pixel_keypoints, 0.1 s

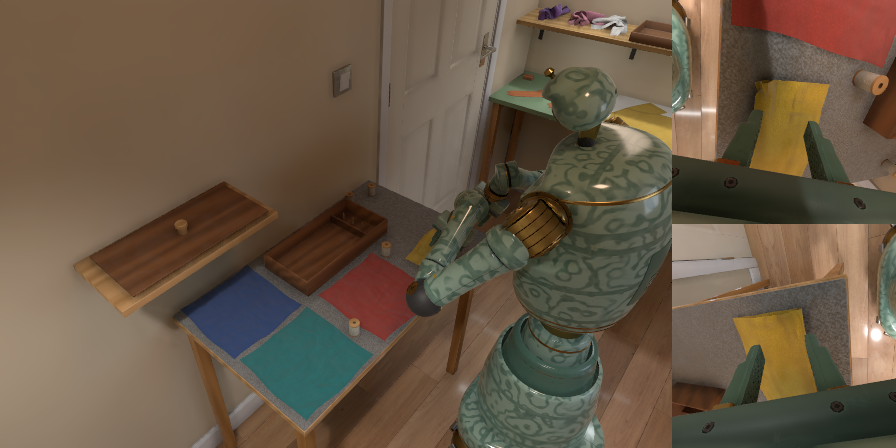R 447 -20 1626, -24 57 78, 71 65 -26, 43. L 312 74 1511, -24 58 78, -70 -66 28, 44. Base. Camera 1106, -3 -78 -63

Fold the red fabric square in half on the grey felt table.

R645441505623472503639488500 L609485506588515504606535500 B500500500
